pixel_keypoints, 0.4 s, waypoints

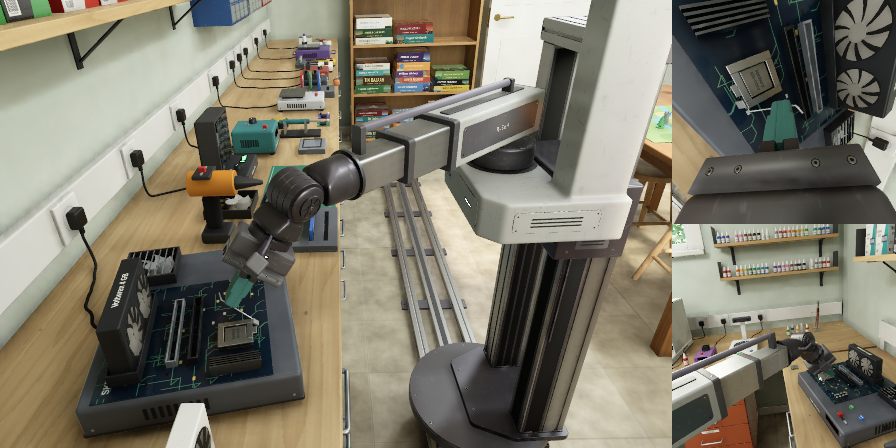R -157 109 718, -53 83 18, -83 -46 -32, 0. Camera 555, -3 -87 -49

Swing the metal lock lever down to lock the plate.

R405518497387624506374619507
